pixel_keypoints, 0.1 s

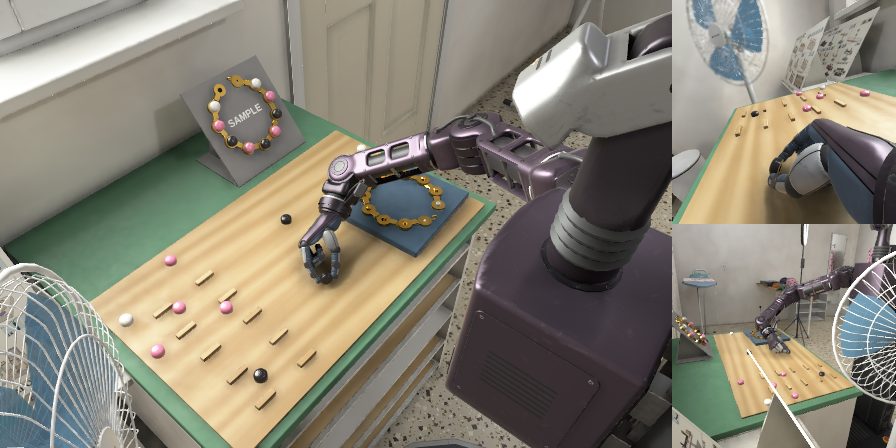R -19 94 985, 26 96 -8, -94 24 -24, 9, tips 12 25 104, 13 55 105, 6 38 53, -8 35 47, -18 35 43. Base. Camera 793, 0 -70 -71

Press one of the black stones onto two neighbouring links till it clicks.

R472484503494575501484579504t501509498i501492498m500500500r500499501l500500500 B500500500
